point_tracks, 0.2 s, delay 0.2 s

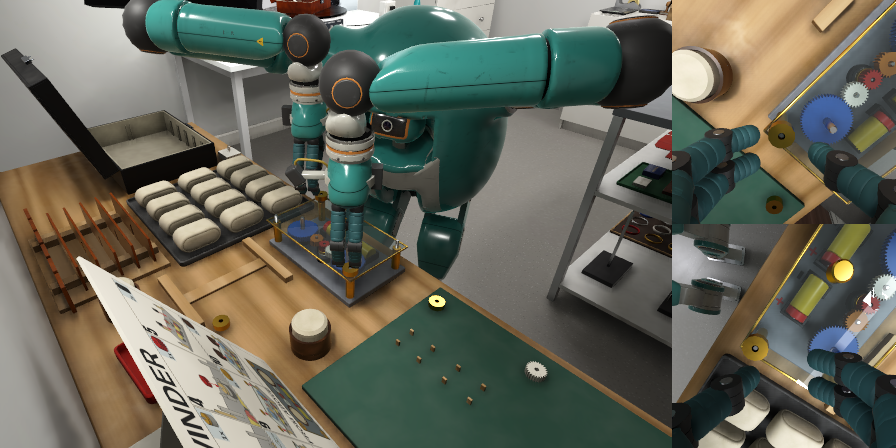R -42 -80 780, 1 83 56, -19 55 -81, 35, tips 0 -26 146, 12 25 147, -12 25 147. L 20 33 628, 1 82 57, 13 -57 81, 35, tips 0 27 145, 12 -25 146, -12 -25 147. Base. Camera 1291, -1 -82 -57
0: (308.8, 113.9, 0.712)
1: (315.1, 171.7, 0.802)
2: (307.9, 186.0, 0.757)
3: (0.000, -0.026, 0.146)
4: (0.012, 0.025, 0.147)
5: (-0.012, 0.025, 0.147)
10: (349.1, 172.0, 0.559)
11: (350.5, 234.5, 0.650)
12: (346.8, 257.7, 0.606)
13: (0.000, 0.027, 0.145)
14: (0.012, -0.025, 0.146)
15: (-0.012, -0.025, 0.147)
base: (0.000, 0.000, 0.000)

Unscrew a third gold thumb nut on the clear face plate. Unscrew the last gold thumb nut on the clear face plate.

0: (317.2, 113.6, 0.736)
1: (323.1, 169.4, 0.827)
2: (315.7, 183.4, 0.783)
5: (-0.012, 0.026, 0.146)
10: (349.3, 172.4, 0.559)
11: (350.6, 234.9, 0.650)
12: (346.9, 258.0, 0.606)
14: (0.012, -0.026, 0.146)
